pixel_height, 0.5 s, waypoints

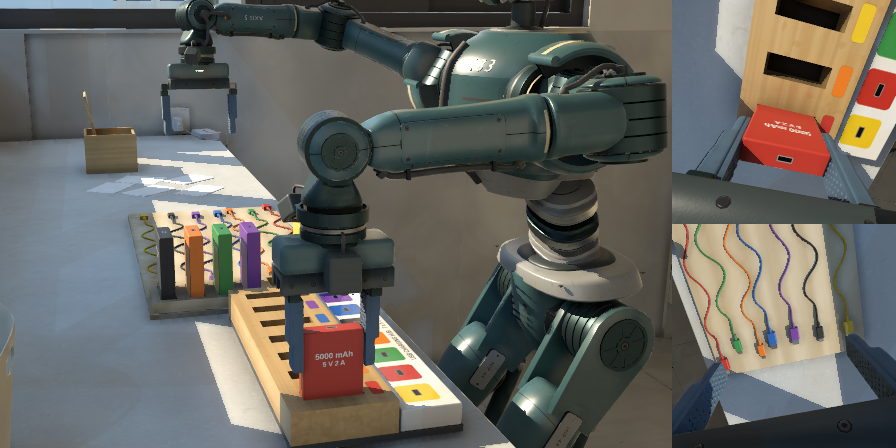R -256 244 1688, 2 99 -11, -96 -1 -27, 110. L -2 344 824, 0 100 0, 96 0 28, 62. Base. Camera 431, 0 25 97, 100 -1 0

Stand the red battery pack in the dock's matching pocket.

R199127187 L331356085501500499523 B500500500
